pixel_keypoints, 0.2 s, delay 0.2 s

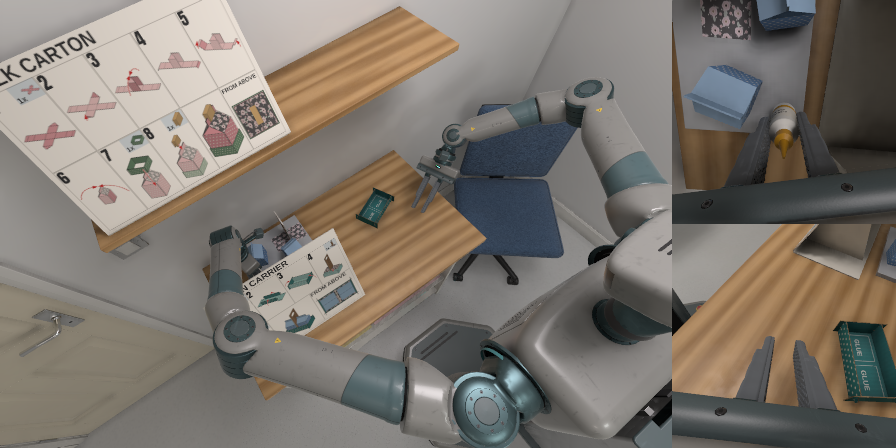R 292 -60 1131, -35 86 36, -80 -48 36, 25. L -273 166 1112, 11 46 88, 72 57 -40, 33. Base. Camera 1100, -11 -47 -88

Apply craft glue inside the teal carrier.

R594424473588481461567464474 L402541414428560425420548424 B500500500
